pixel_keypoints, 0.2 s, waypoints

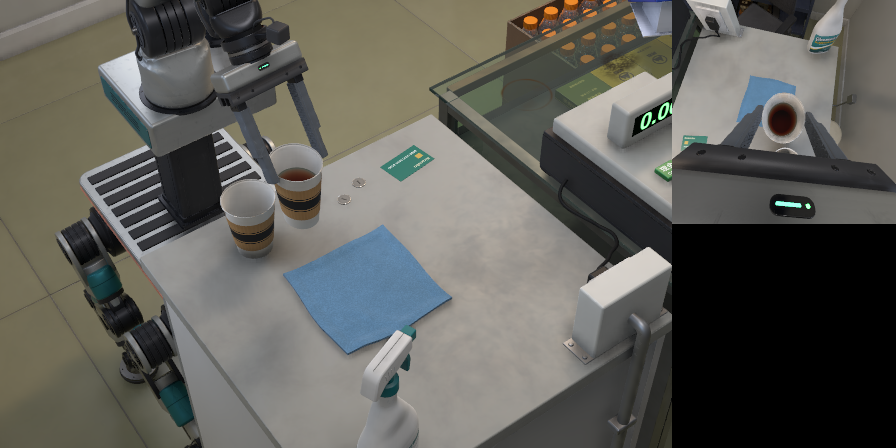R -60 -91 1550, 35 88 32, -80 46 -39, 76. Camera 2189, -5 -70 -71

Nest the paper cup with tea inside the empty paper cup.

R393269521449360520398399522
